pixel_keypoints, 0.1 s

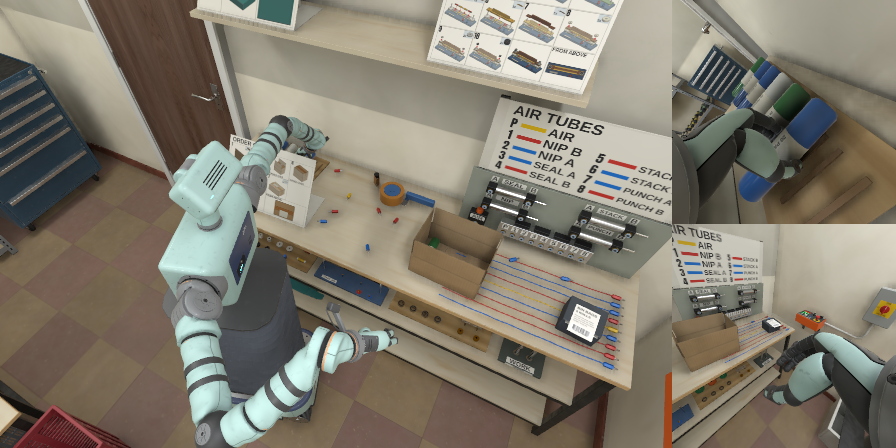R 97 257 942, 11 8 99, 99 9 -12, 32, tips 13 17 105, 18 62 106, 4 62 105. L -147 -300 1930, 10 66 74, 85 34 -41, 28, tips 13 -21 103, 17 -62 105, 3 -62 104. Base. Camera 1323, -4 -64 -77

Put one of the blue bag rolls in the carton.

R539676500530657499548661500t500500500i500500500m500500500 L464373493471404496466402492t504464483i500528490m501516496 B500500500
